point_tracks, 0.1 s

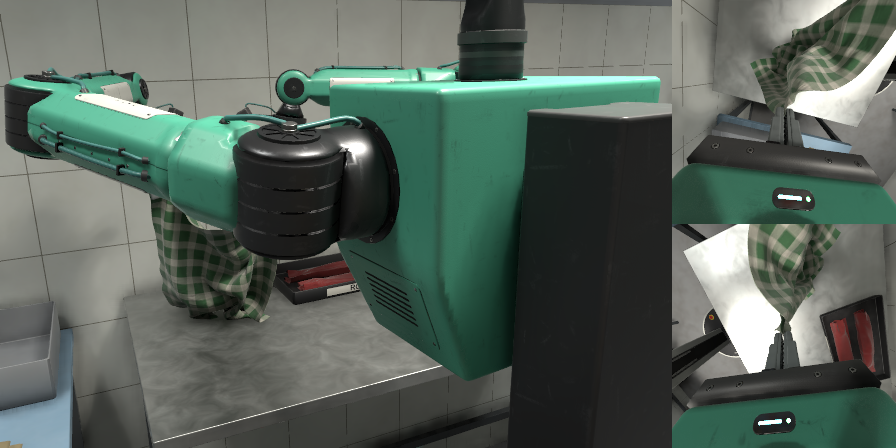R -114 -71 1179, -13 97 22, -25 -25 93, 2. L -379 -66 1184, 17 92 35, 48 23 -84, 3. Base. Camera 567, -3 -96 -27
0: (287.0, 131.0, 1.152)
1: (281.2, 189.8, 1.169)
2: (279.5, 187.7, 1.190)
10: (136.5, 135.6, 1.142)
11: (154.7, 192.6, 1.174)
12: (152.3, 190.6, 1.194)
base: (0.000, 0.000, 0.000)

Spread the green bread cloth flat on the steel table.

0: (287.0, 130.4, 1.152)
1: (281.4, 189.3, 1.168)
2: (279.5, 187.1, 1.190)
10: (136.4, 135.1, 1.142)
11: (154.7, 192.3, 1.173)
12: (152.2, 190.2, 1.194)
